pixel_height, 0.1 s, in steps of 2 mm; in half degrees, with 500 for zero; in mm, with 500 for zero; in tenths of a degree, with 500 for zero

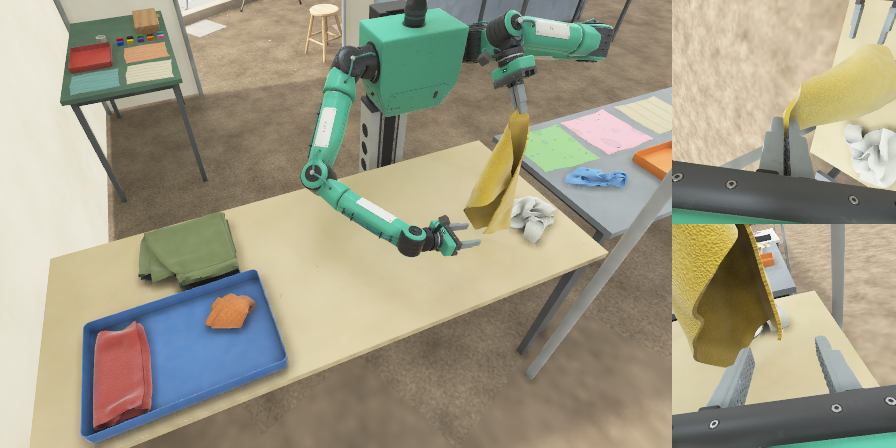R 394 926 851, 93 21 31, 31 1 -95, 60. L 473 564 959, 23 75 -62, -26 66 70, 3. Base. Camera 1870, -1 72 70, 100 2 0

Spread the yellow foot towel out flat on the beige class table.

R470234472499499499500 L520109653500500500497 B500500500
